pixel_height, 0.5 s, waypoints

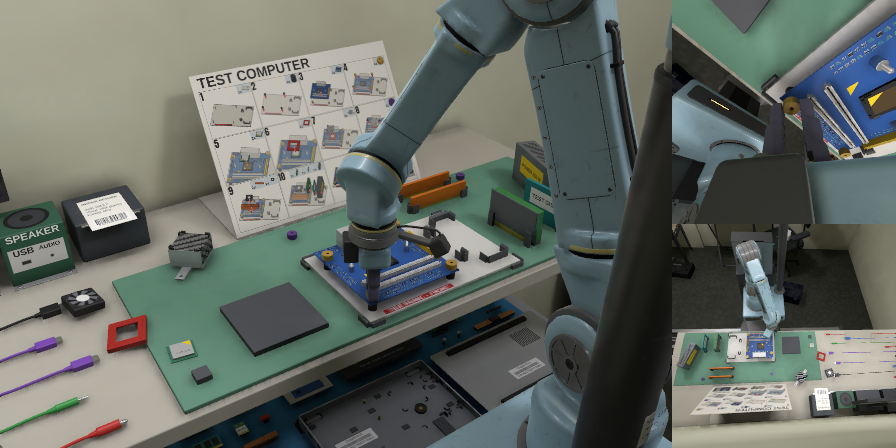R 42 569 785, 0 100 0, -4 0 100, 16. Base. Camera 625, -1 50 86, 100 2 0

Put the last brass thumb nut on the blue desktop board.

R367288056500625500491 B500500500
